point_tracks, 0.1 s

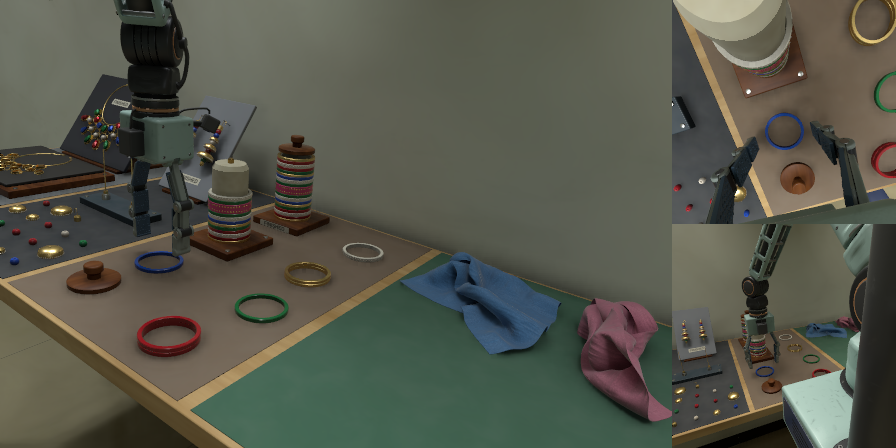R -269 15 792, -8 94 34, 78 27 -57, 90. Base. Camera 355, 9 -94 -34
0: (156.8, 156.0, 0.751)
1: (139.5, 223.3, 0.823)
2: (181.6, 243.3, 0.761)
base: (0.000, 0.000, 0.000)

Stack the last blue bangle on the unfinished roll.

0: (155.1, 158.1, 0.750)
1: (137.8, 225.4, 0.821)
2: (179.8, 245.6, 0.759)
